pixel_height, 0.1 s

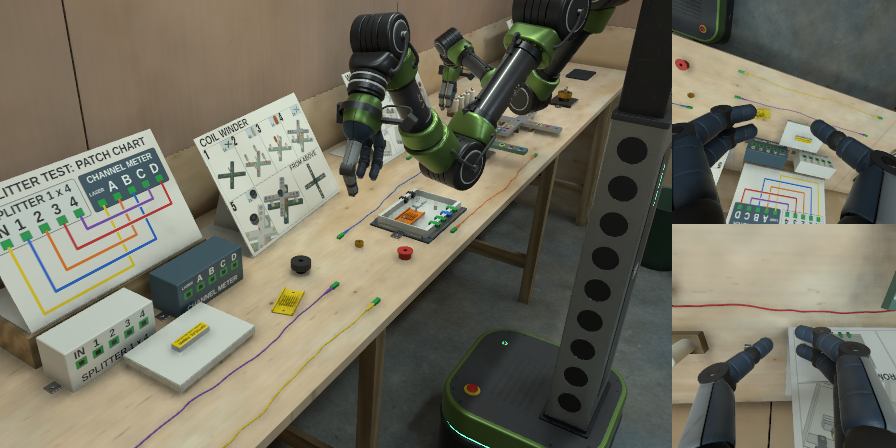R 402 692 2179, -3 100 -3, -46 -4 -89, 24, tips 0 -21 146, 12 20 147, -12 20 147. L 47 443 966, 0 100 0, -35 0 -94, 54, tips 0 36 134, 12 -35 135, -12 -35 136. Base. Camera 785, 1 47 88, 100 -2 0

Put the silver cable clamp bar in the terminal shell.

R443103075499516500499t500500500i500499499m500499499 L359183341
